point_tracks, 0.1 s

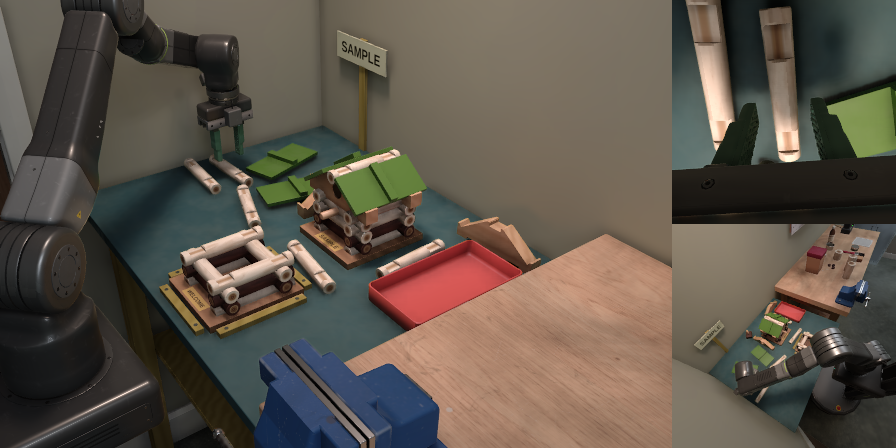R -238 -160 1569, 1 85 52, 79 -33 52, 43. Base. Camera 743, -1 -85 -52
0: (222.9, 99.9, 1.506)
1: (215.5, 154.8, 1.553)
2: (240.0, 147.1, 1.585)
base: (0.000, 0.000, 0.000)

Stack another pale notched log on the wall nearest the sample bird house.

0: (223.4, 104.2, 1.511)
1: (215.9, 158.8, 1.558)
2: (240.3, 151.0, 1.590)
